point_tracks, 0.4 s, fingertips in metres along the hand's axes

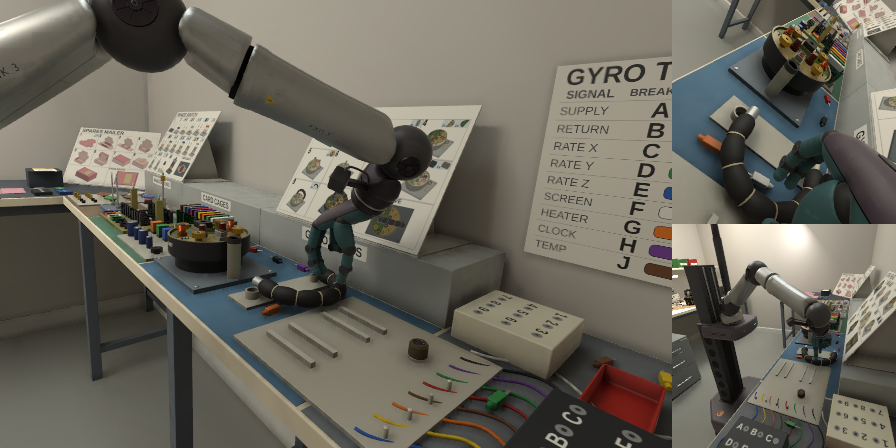R -10 80 635, -7 97 22, -71 -20 67, 36, tips 15 22 124, 23 72 125, 7 72 126, -10 40 66, -21 39 60. Base. Camera 1081, 7 -97 -21
0: (334.3, 200.7, 0.610)
1: (341.1, 275.1, 0.617)
2: (318.1, 265.8, 0.654)
3 thumb: (0.015, 0.022, 0.124)
4 index: (0.023, 0.072, 0.125)
5 middle: (0.007, 0.072, 0.126)
6 ring: (-0.010, 0.040, 0.066)
7 little: (-0.021, 0.039, 0.060)
base: (0.000, 0.000, 0.000)

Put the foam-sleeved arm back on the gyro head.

0: (331.6, 218.3, 0.616)
1: (338.5, 291.9, 0.622)
2: (315.8, 281.9, 0.659)
3 thumb: (0.015, 0.022, 0.125)
4 index: (0.024, 0.072, 0.125)
